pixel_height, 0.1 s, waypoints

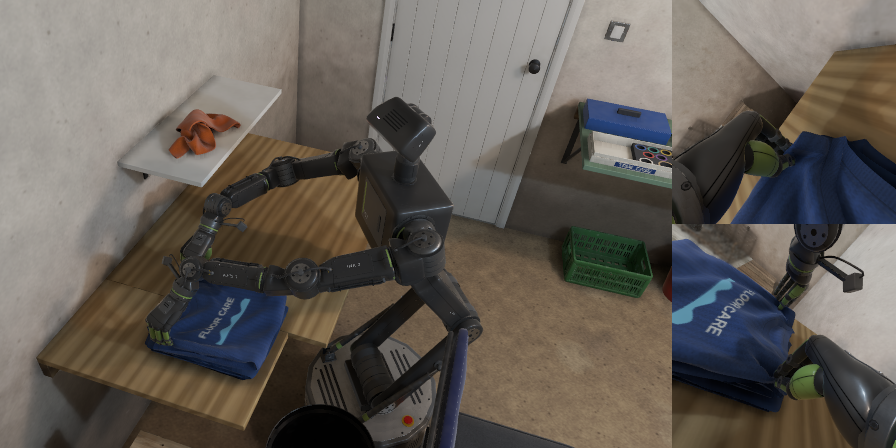R -332 1250 1187, -8 98 -17, -44 -19 -88, 0, tips 15 40 125, 22 50 125, 3 48 126, -13 47 122, -27 49 109. L -387 1252 953, -4 100 -8, 67 9 74, 0, tips 16 -36 126, 22 -53 126, 3 -51 127, -13 -47 122, -28 -49 110. Base. Camera 1327, 5 65 76, 100 -7 0

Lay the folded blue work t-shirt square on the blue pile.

R198274076500500501501t506541476i497478488m502490493r500502500l499502500 L161336074500498500499t505455475i497525488m502514492r500498500l500498500 B500500500
